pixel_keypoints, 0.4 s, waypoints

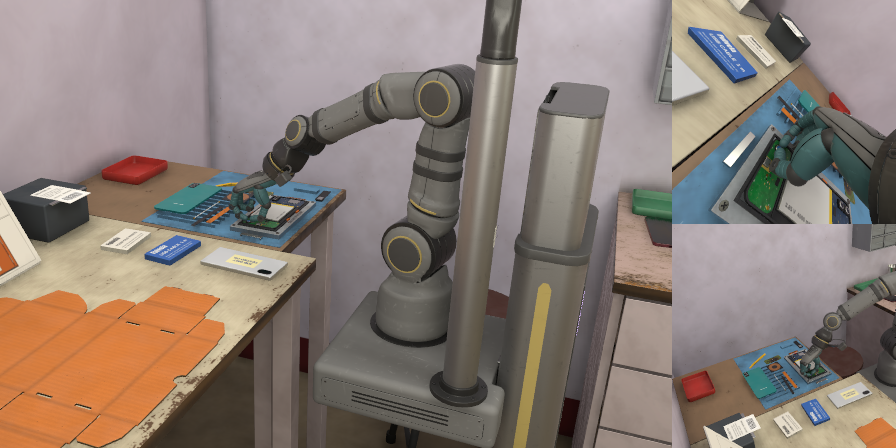R -171 -4 1454, -7 93 37, -94 -19 29, 0, tips 14 30 91, 15 46 92, 6 37 60. Base. Camera 581, 3 -92 -39

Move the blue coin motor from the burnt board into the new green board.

R414408500418498499407494501t500497500i499504500m500500501 B500500500
